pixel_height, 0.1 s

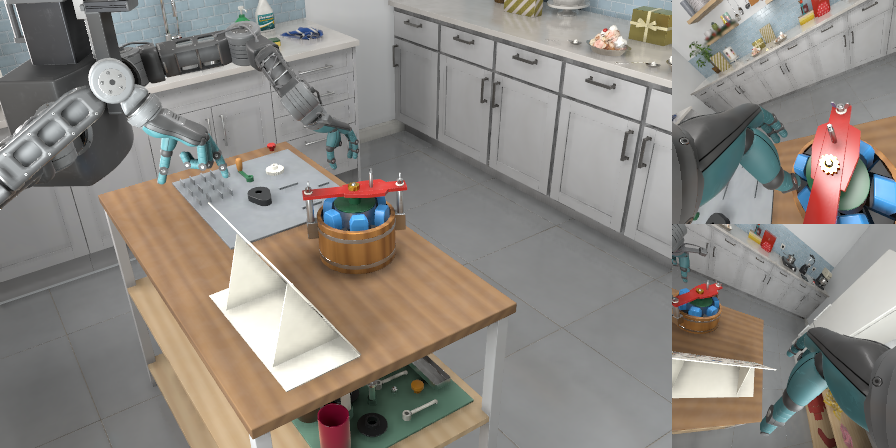R -293 541 1111, 0 100 0, 100 0 9, 72, tips 15 -12 123, 16 105 124, 7 44 75, -10 40 66. L -26 767 1623, 9 100 -5, -64 2 -76, 62, tips 15 -11 124, 23 -89 125, 6 -87 125, -10 -40 66. Base. Camera 1035, -3 51 86, 100 6 0

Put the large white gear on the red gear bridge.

R193174493500500500499t500500500i500500500m500500500r500500499 L333155257501501501481t500493500i500512500m500512500r500500500
